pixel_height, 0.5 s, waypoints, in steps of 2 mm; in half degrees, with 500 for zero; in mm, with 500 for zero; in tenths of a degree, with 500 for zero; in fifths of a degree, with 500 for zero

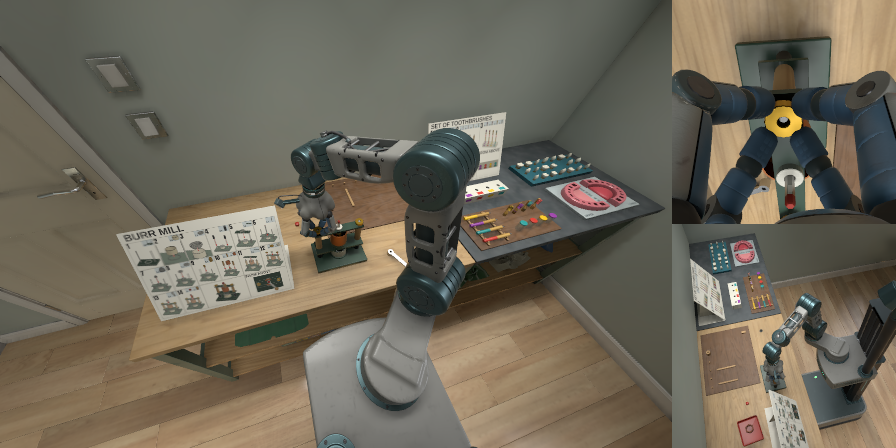R -59 562 454, 0 100 0, 54 0 84, 24, tips 0 -22 155, 21 0 155, 0 20 154, -21 0 155. Base. Head -15 50. Camera 1562, 0 77 64, 100 0 0

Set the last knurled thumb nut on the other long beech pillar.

R317228500500634500485t500502499i491501496m500491496r509501495 B500500500 E497497
